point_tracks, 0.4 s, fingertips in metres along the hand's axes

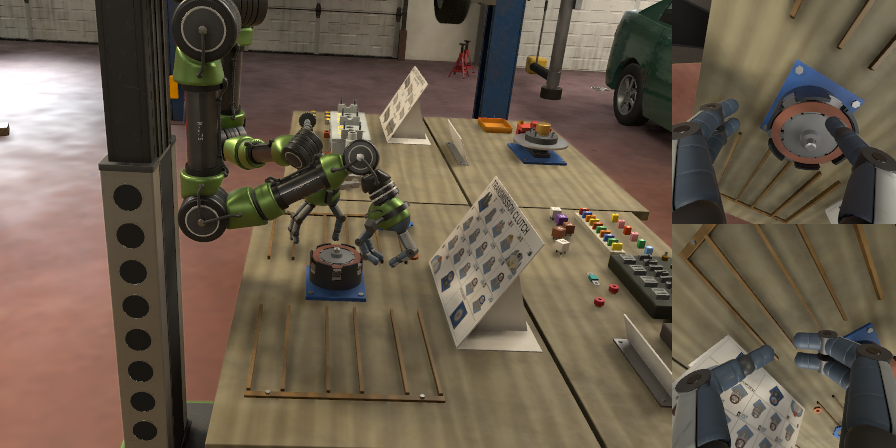R 103 86 1439, -5 92 39, -87 -23 43, 19, tips 0 -18 130, 12 17 131, -12 18 131. L -50 29 1709, -16 92 35, 90 -1 44, 96, tips 0 56 146, 12 -57 147, -12 -57 147. Base. Camera 1650, 5 -92 -40
0: (388.3, 211.3, 1.392)
1: (392.0, 265.9, 1.431)
2: (375.5, 261.3, 1.447)
3 thumb: (0.000, -0.018, 0.130)
4 index: (0.012, 0.017, 0.131)
5 middle: (-0.012, 0.018, 0.131)
10: (322.2, 189.9, 1.667)
11: (335.6, 234.2, 1.734)
12: (293.8, 235.2, 1.683)
13 thumb: (0.000, 0.056, 0.146)
14 index: (0.012, -0.057, 0.147)
15 middle: (-0.012, -0.057, 0.147)
base: (0.000, 0.000, 0.000)

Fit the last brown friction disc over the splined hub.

0: (388.3, 211.4, 1.392)
1: (392.0, 266.0, 1.431)
2: (375.6, 261.4, 1.447)
5 middle: (-0.012, 0.017, 0.131)
10: (321.8, 194.1, 1.671)
11: (335.1, 238.2, 1.738)
12: (293.2, 239.2, 1.687)
14 index: (0.012, -0.057, 0.146)
15 middle: (-0.012, -0.058, 0.147)
